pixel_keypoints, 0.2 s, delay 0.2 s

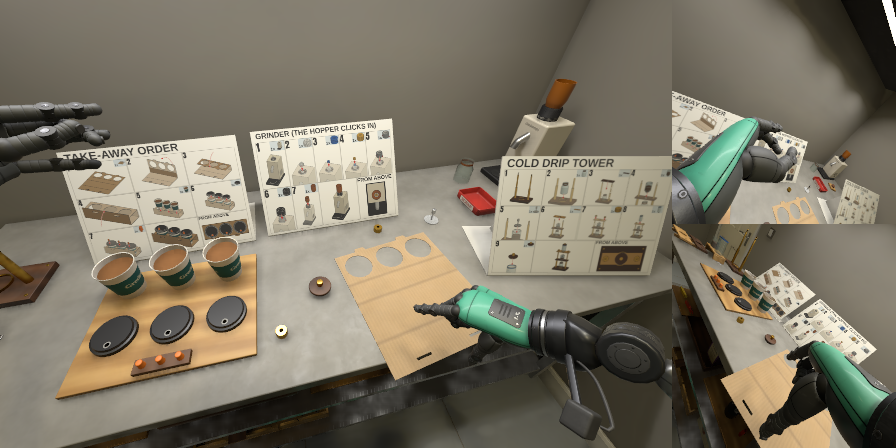R 192 189 465, -25 56 79, -72 -65 23, 72, tips 15 -12 123, 15 106 124, 6 43 74, -10 40 66, -21 39 60. L -282 -88 294, 92 -6 39, 31 75 -59, 25, tips 32 -52 117, 22 -112 122, 4 -73 124, -13 -111 121, -32 -73 112. Base. Head 2 37. Camera 569, 0 -74 -67

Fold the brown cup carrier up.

Rt500500500i500500500m500500501r500500500l500500500 L109369500243388526248372476t500469471i500497498m502525488r500500500l508523496 B500500500
